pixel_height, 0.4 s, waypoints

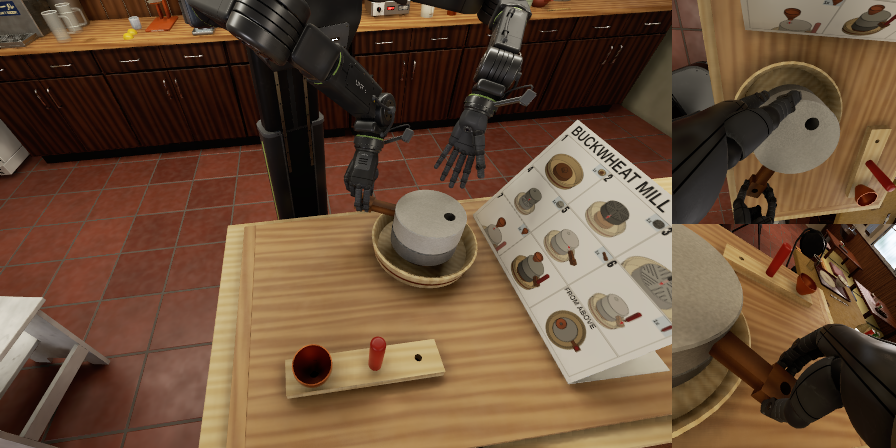R 59 512 555, 4 100 -1, -36 0 -93, 28, tips 13 18 104, 19 59 106, 5 59 105, -9 36 47, -18 35 43. L 235 406 539, -58 28 -77, -16 -96 -22, 40, tips 58 -74 73, 29 -122 79, 5 -131 83, -19 -123 80, -41 -103 70. Base. Camera 633, -2 73 69, 100 2 0

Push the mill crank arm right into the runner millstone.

R371202120500498500485t502535485i498480494m499483493r501499501l500500500 L455165228500500500499t500500500i500499498m500499498r500500499l500500499 B500500499
